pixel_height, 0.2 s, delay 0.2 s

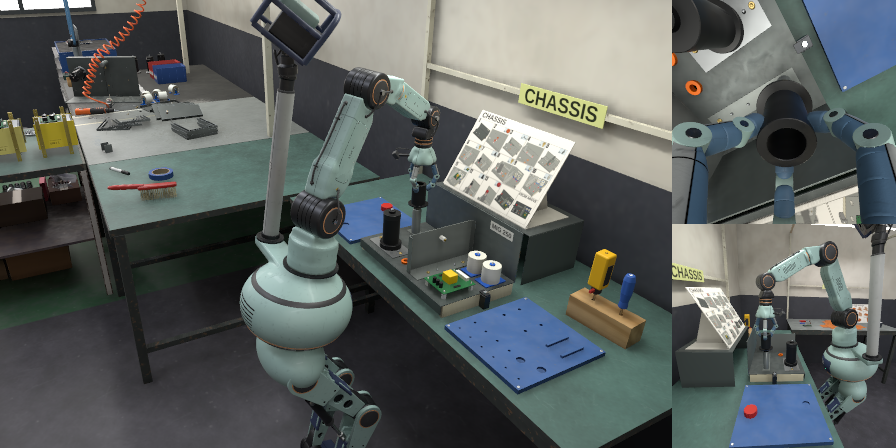R 295 748 1775, 0 100 0, 55 0 84, 39, tips 0 -27 144, 26 15 146, -23 14 145. Base. Camera 961, 0 45 89, 100 0 0

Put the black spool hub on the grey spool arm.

R418192188503500502485t500537476i453472458m545476460
